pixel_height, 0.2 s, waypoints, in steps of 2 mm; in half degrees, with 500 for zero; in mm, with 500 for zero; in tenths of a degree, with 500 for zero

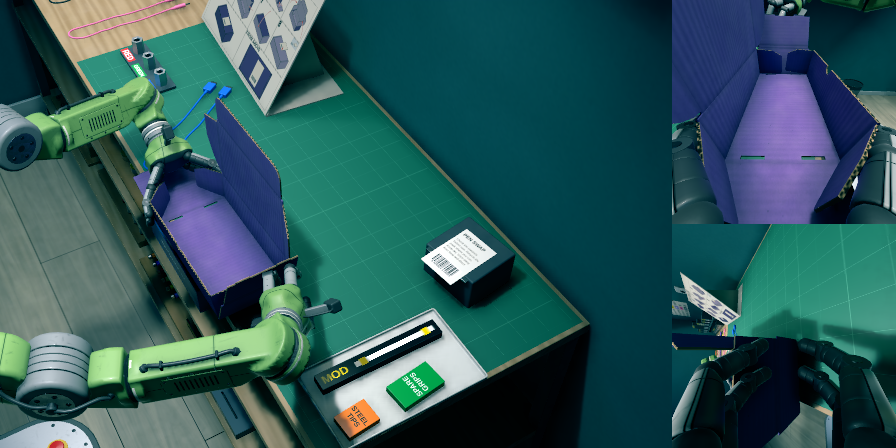R -72 1139 895, 3 54 84, 30 80 -52, 32, tips 19 -24 146, 18 24 146, -18 24 146, -18 -23 147. L -275 1200 1162, 47 36 -80, -86 0 -51, 126, tips 19 89 137, 18 -86 139, -18 -88 138, -18 87 138. Base. Camera 2033, 0 73 68, 100 0 0

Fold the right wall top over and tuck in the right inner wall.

R282278450508499504501i500501500m500500500r500499500 L192202416t500499501i500502501m500500500r500500500 B500500500
